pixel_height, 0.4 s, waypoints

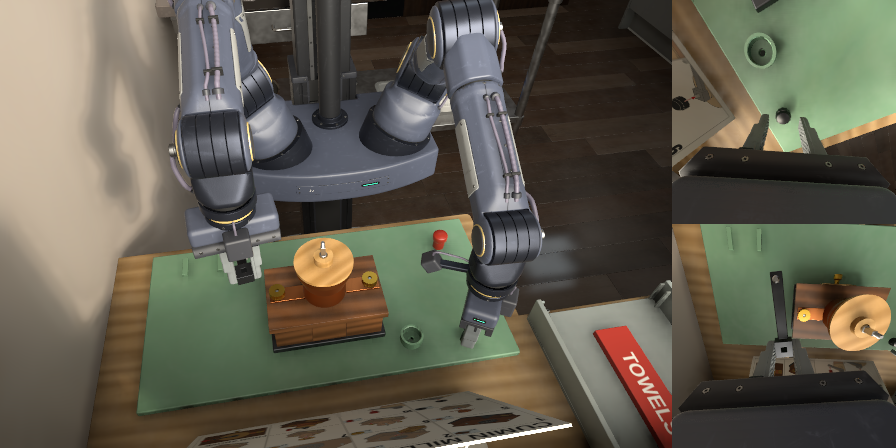R -132 559 423, 0 100 0, 96 0 29, 23. L 218 706 419, 0 100 0, 36 0 93, 43. Base. Camera 758, 0 74 68, 100 0 0

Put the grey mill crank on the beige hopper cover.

R278243235501425500477 L471326052 B500500500
